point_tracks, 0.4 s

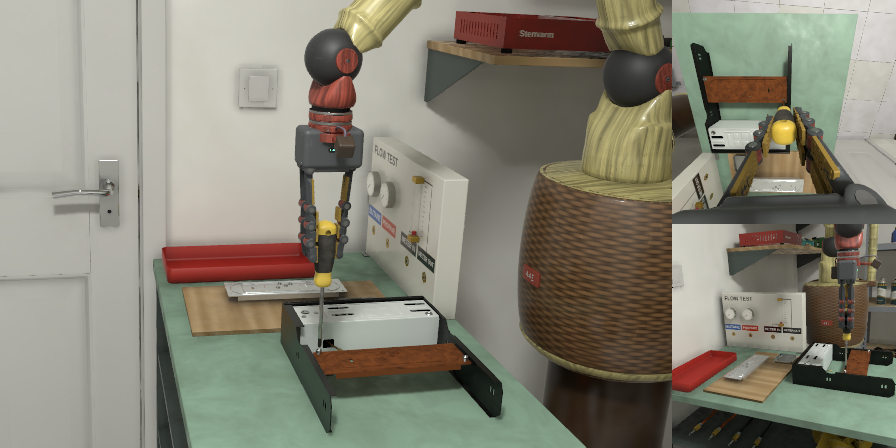R -18 31 1283, -5 96 27, -95 4 -31, 31. Camera 620, 5 -96 -27
0: (327.0, 165.7, 1.250)
1: (339.0, 243.1, 1.290)
2: (307.0, 244.6, 1.275)

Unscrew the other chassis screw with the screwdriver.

0: (326.9, 172.4, 1.254)
1: (334.3, 248.2, 1.298)
2: (311.7, 252.0, 1.274)
